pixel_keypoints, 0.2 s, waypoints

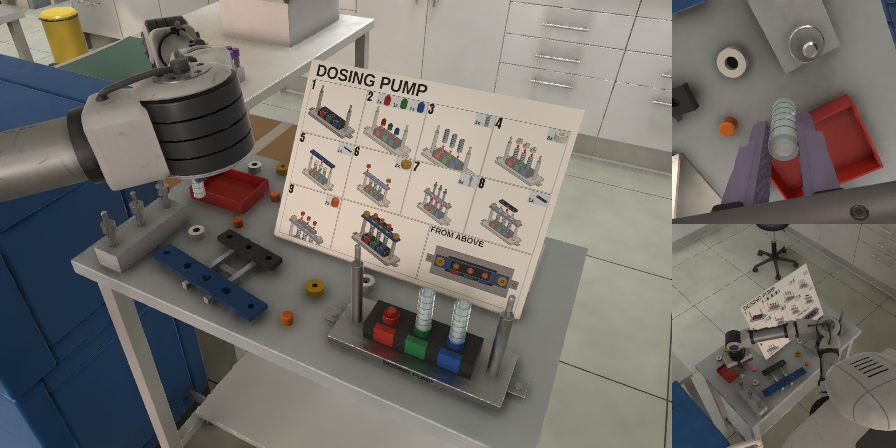R -243 -91 920, 1 80 60, -73 -40 55, 19. Base. Camera 579, -1 -79 -61

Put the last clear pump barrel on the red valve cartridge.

R364322450382428455371419452 B500500500
